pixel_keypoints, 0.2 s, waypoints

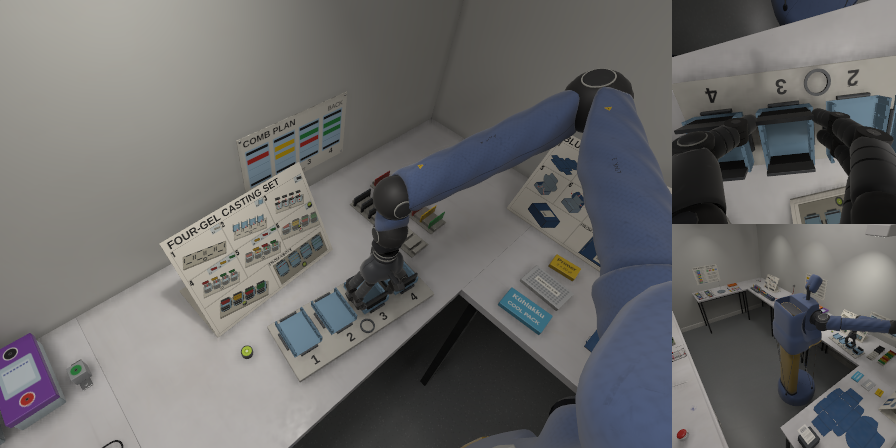R 107 189 1067, -4 66 75, -91 28 -30, 75, tips 0 -46 176, 15 45 179, -15 57 178. Base. Camera 1001, 5 -64 -77

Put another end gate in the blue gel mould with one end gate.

R544566502552596500525611504t500510499i500486498m500501500 B500500500
